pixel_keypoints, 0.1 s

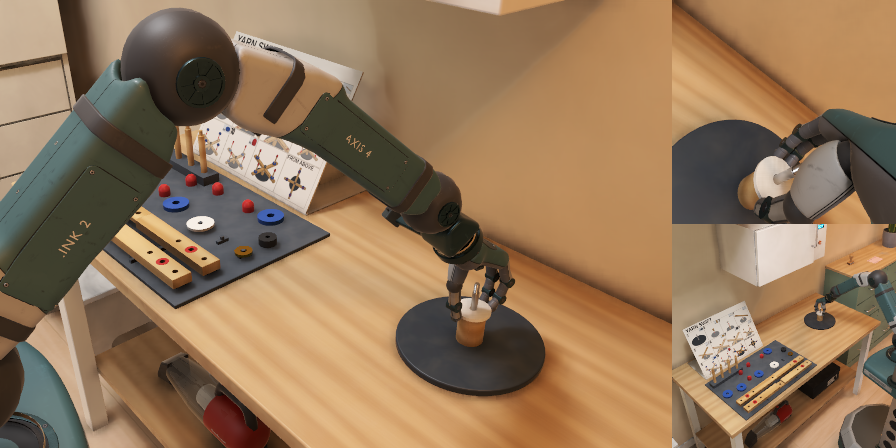R 200 118 979, -1 87 50, 86 -25 45, 44, tips 15 15 125, 24 75 126, 7 74 126. Base. Camera 655, 1 -87 -49

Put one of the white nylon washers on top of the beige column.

R646514500617631499655609501t500496500i500504500m500504500
